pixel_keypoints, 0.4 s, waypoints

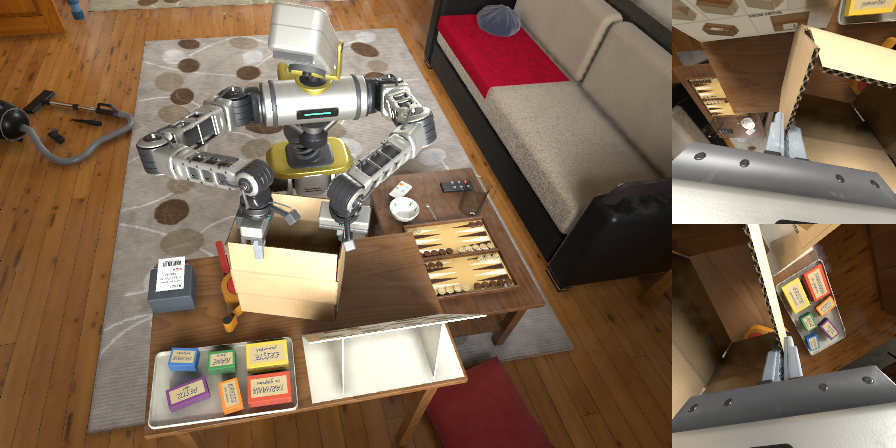R -177 66 1071, -6 77 64, -12 63 -77, 3. L 19 28 1124, -1 45 89, -99 -12 6, 3. Base. Camera 1215, 4 -65 -76

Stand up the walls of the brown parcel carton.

R422479501425537498423543502 L509480500504515500510516500 B508500621
